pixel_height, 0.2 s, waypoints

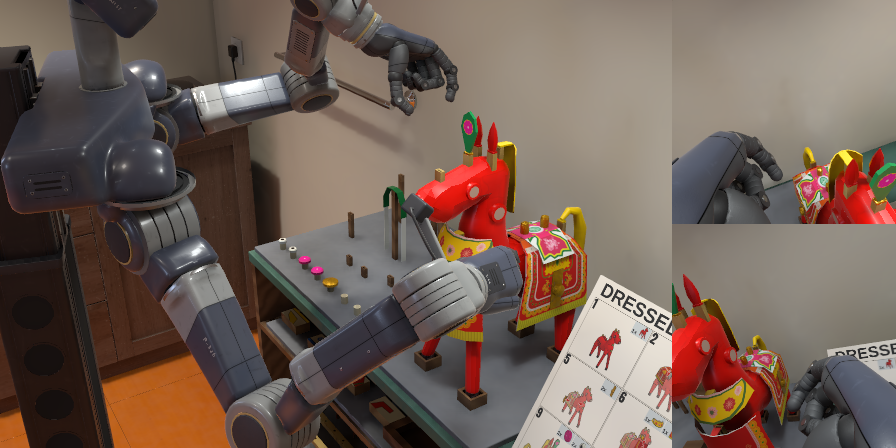R 153 527 917, -17 58 80, 94 -14 30, 20, tips 17 22 106, 17 72 107, 6 44 74, -10 40 66, -21 39 60. L 129 373 1179, 28 88 -38, -87 7 -48, 40, tips 15 -8 119, 15 -84 119, 6 -43 75, -10 -41 66, -21 -39 60. Base. Camera 832, -2 44 90, 100 4 0

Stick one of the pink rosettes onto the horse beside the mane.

R440280278493494496501t500500500i500501500m500500500r500500500l500500500 L415113430505504502487t501490487i501510488m500500500r500500500l501500499 B500500500
